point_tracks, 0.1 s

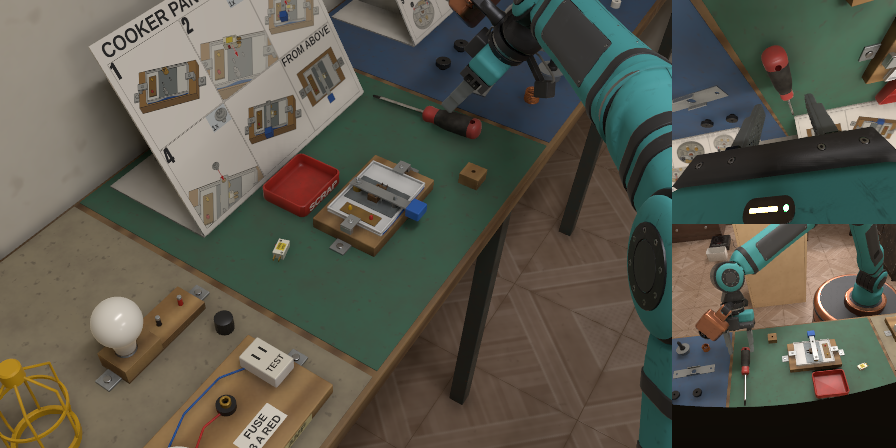R 199 -209 1199, -42 40 82, -56 59 -58, 56. Camera 788, 0 -70 -72
0: (504.6, 47.7, 1.101)
1: (470.6, 80.9, 1.221)
2: (448.1, 104.2, 1.177)

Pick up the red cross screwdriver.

0: (502.6, 55.5, 1.110)
1: (468.9, 87.5, 1.230)
2: (446.7, 111.0, 1.186)
